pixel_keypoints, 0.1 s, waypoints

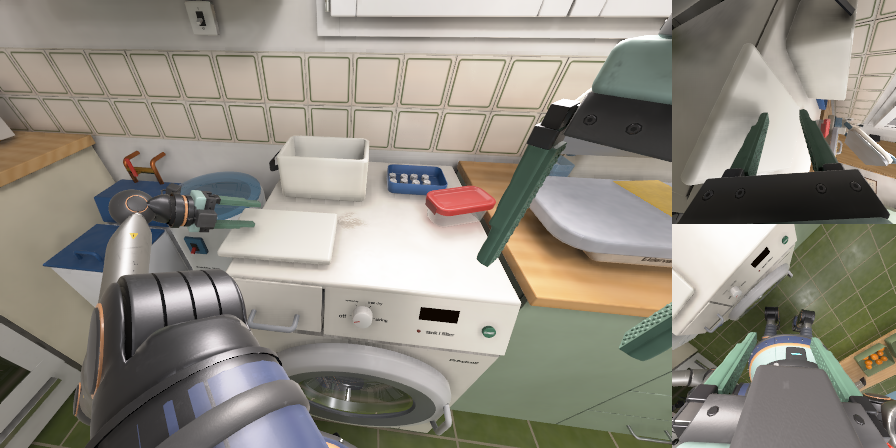R 154 44 174, 0 77 64, 62 50 -60, 80. L -206 -24 615, 69 1 73, 37 -87 -34, 45. Camera 439, 0 -77 -64

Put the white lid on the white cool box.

R879312493650532497820678496 L322520480380479438384514464
